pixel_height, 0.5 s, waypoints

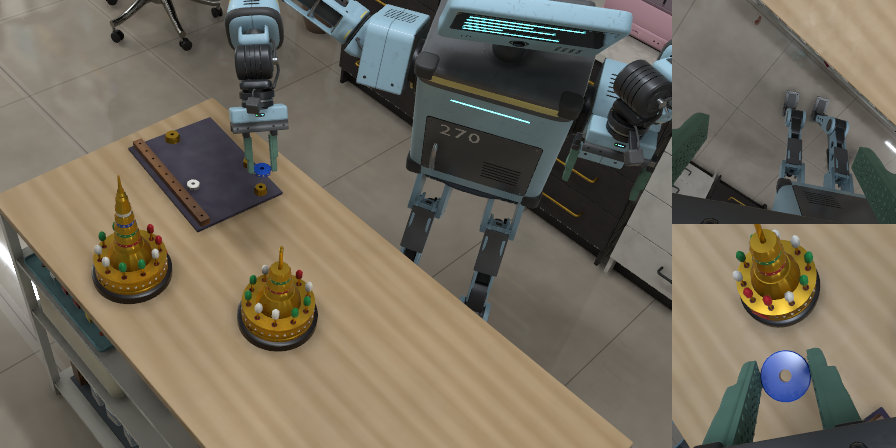R -53 1088 1193, 13 85 -52, -97 0 -23, 36. L 560 928 1033, 0 100 0, -94 0 34, 110. Base. Camera 1356, 6 72 69, 100 -9 0

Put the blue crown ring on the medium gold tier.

R275225256498567500464 L600182427500500500500 B500500500
